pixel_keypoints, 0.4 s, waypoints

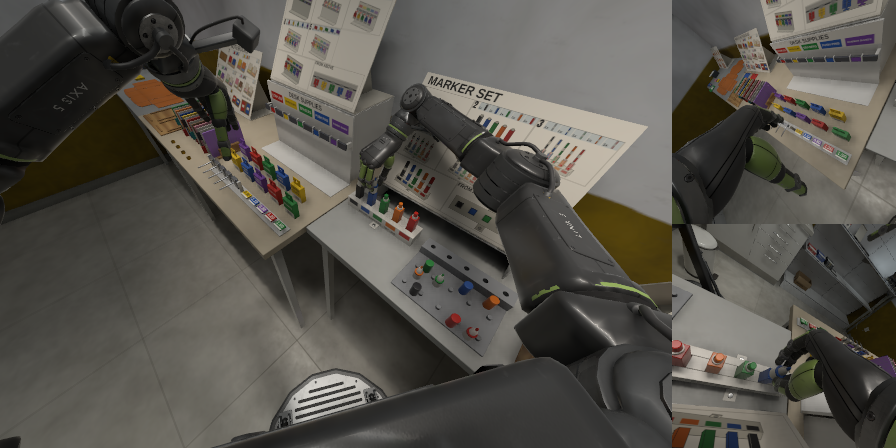R 111 -114 643, 0 65 76, -87 37 -32, 16, tips 15 30 124, 24 62 125, 6 61 126, -10 40 66, -22 39 60. L -211 -170 443, 0 66 75, 21 74 -64, 96, tips 15 12 123, 21 -106 124, 4 -106 125, -13 -107 122, -28 -104 102. Base. Camera 524, 0 -66 -76

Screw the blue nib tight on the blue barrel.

R544382501541438498533441503t500498500i500495500m500500499r500500500l500500500 L366264501
